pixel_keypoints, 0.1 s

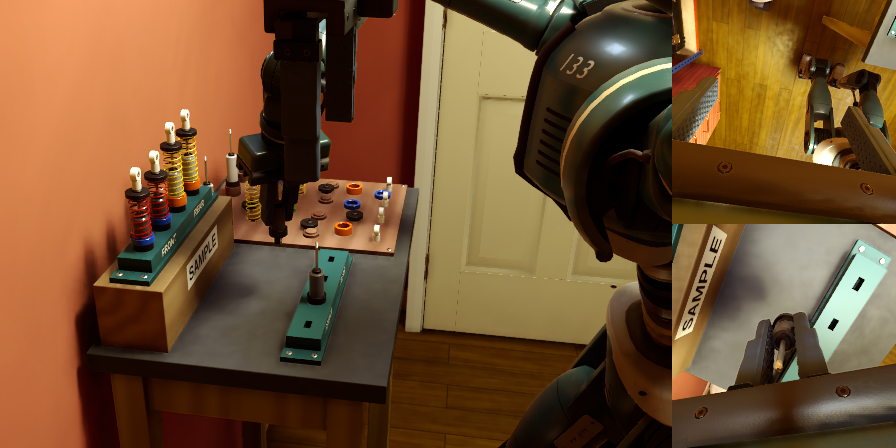R -80 -15 1018, -14 77 62, 86 -22 46, 19. L -9 -63 501, -1 90 43, 19 -42 89, 110. Base. Camera 547, 1 -90 -43

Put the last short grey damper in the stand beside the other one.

R457404453436522457458513455 L487107500 B500500500
